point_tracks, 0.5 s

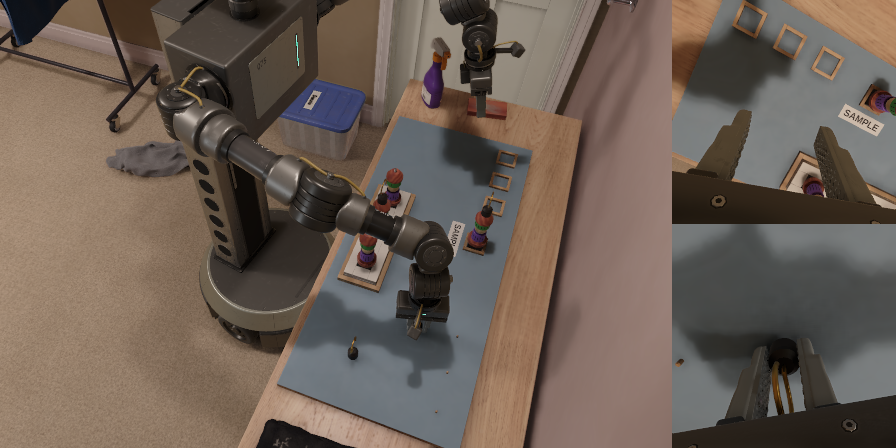R 188 236 1311, 0 59 81, -99 -8 6, 23. L 351 -293 1378, 21 59 78, -11 80 -58, 55. Camera 1236, 0 -59 -81
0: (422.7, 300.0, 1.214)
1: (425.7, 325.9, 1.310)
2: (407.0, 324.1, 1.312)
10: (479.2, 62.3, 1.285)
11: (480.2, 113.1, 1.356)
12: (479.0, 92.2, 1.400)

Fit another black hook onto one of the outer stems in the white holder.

0: (428.8, 245.1, 1.222)
1: (428.6, 272.8, 1.321)
2: (414.8, 274.8, 1.317)
10: (479.1, 62.0, 1.285)
11: (480.1, 112.8, 1.356)
12: (478.9, 91.9, 1.400)
